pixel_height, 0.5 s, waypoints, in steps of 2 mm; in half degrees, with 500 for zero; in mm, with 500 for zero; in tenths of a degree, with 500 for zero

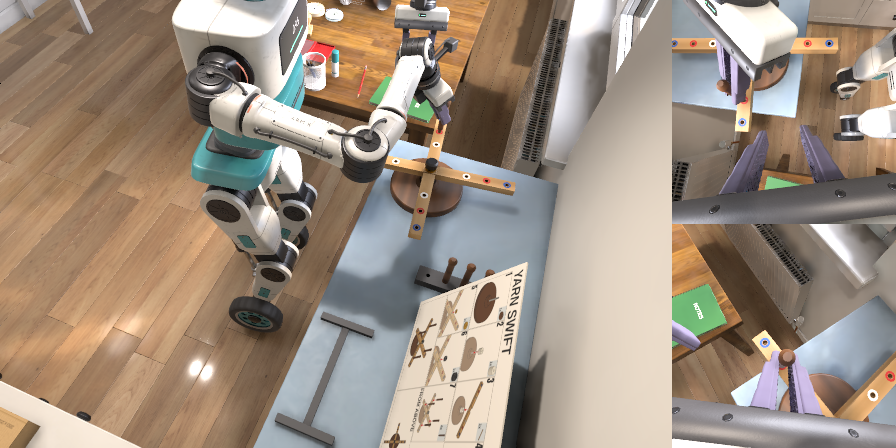R 284 846 952, 42 88 22, 46 0 -89, 13. L 212 796 1055, -3 93 -36, -99 1 10, 48. Base. Camera 1810, 1 81 58, 100 -1 0

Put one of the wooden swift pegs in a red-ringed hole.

R441118477500500500487 L413074507 B500500500
